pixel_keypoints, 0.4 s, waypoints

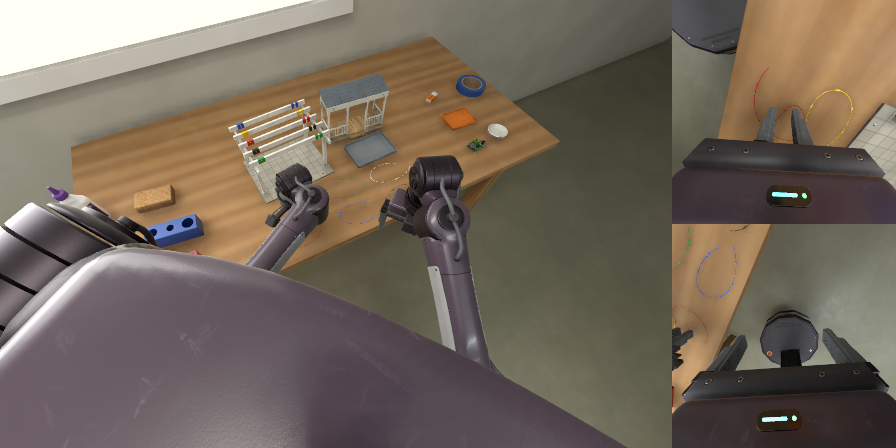R 164 21 640, 0 48 88, 90 39 -21, 110. L -95 2 803, 0 47 88, -71 -62 33, 21. Camera 1537, 0 -48 -88

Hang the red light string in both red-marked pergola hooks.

R583471499543496499596529499 L457490464461509474465532462
